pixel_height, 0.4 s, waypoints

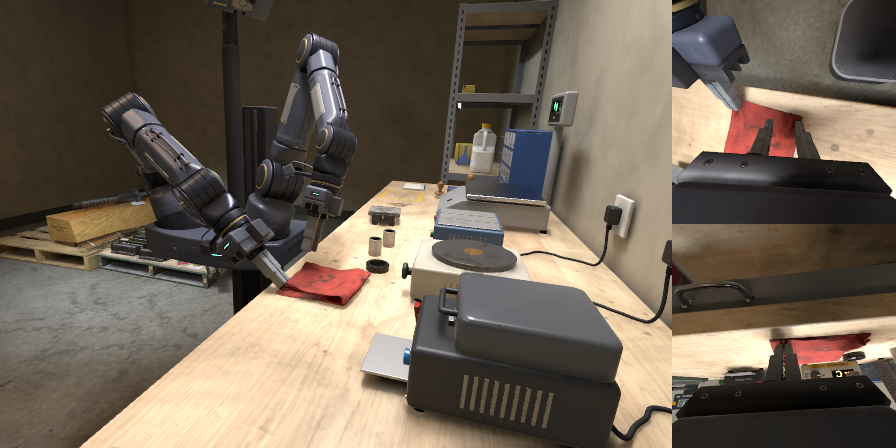R -95 298 668, 69 69 -21, 30 -1 95, 2. L -46 264 770, -22 94 -25, 25 30 92, 30. Camera 321, 1 27 96, 100 -3 0

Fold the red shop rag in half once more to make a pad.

R280278023500500500499 L309240068500500500500
